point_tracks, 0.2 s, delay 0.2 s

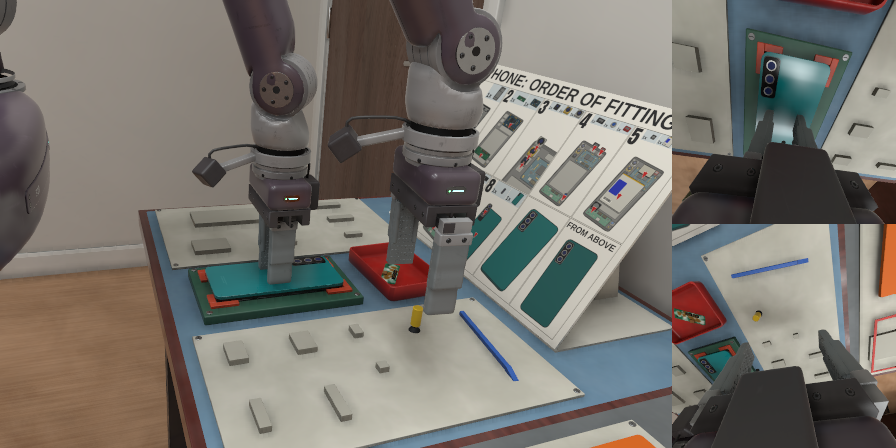R 84 51 589, -8 92 38, 25 39 -89, 94. L -76 52 727, -9 92 38, 37 38 -84, 30. Base. Camera 362, 8 -92 -38
0: (435.0, 159.7, 0.543)
1: (398.2, 249.6, 0.640)
2: (441.2, 302.8, 0.539)
10: (278.6, 173.3, 0.681)
11: (279.6, 274.3, 0.706)
12: (268.2, 256.4, 0.748)
base: (0.000, 0.000, 0.000)

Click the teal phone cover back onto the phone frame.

0: (435.3, 159.8, 0.543)
1: (398.5, 249.7, 0.640)
2: (441.5, 302.9, 0.539)
10: (277.1, 155.7, 0.676)
11: (283.1, 265.4, 0.684)
12: (262.5, 234.6, 0.760)
